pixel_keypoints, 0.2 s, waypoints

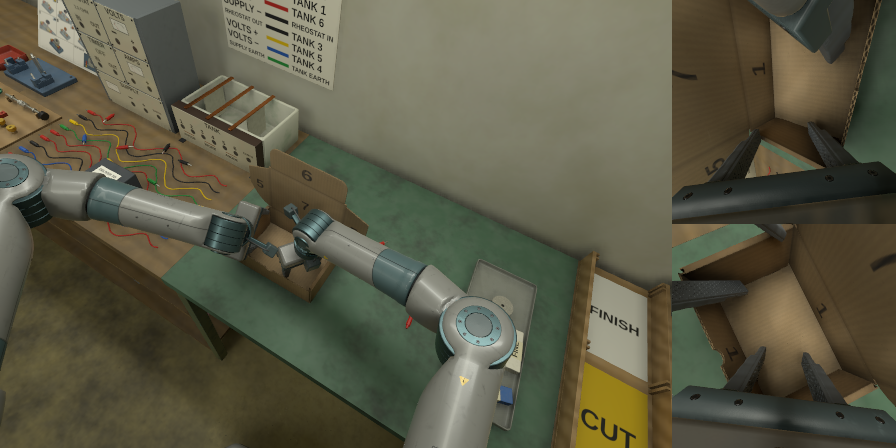R -97 115 918, -22 39 90, 89 -30 34, 66. L -209 12 931, 2 -2 100, -33 94 3, 87. Base. Camera 1687, 10 -60 -80

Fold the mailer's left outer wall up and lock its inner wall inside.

R469544511448573509475559507 L410507509414538504427477511 B500500500
